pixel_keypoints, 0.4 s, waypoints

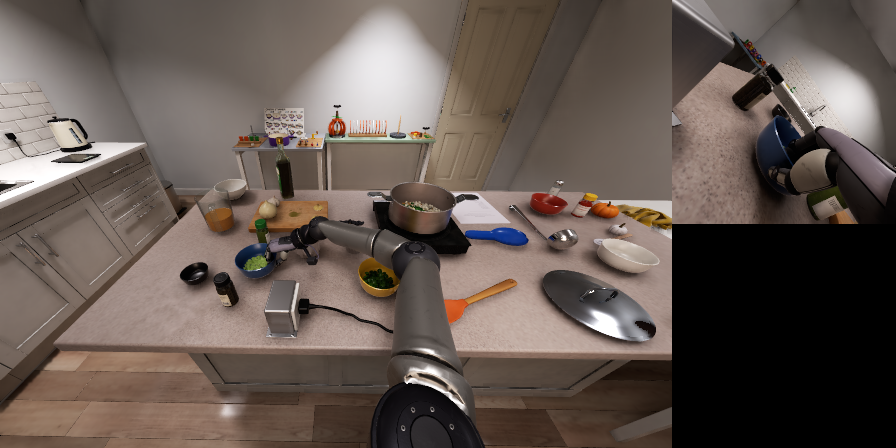R -198 127 712, -35 76 55, -94 -27 -23, 0, tips 14 35 104, 17 45 105, 5 42 105, -10 44 102. Base. Head -51 35. Camera 1465, 0 -81 -58

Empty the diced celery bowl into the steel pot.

R444497455439543459433541459t504535475i498477487m500486492r501494497 B500500500
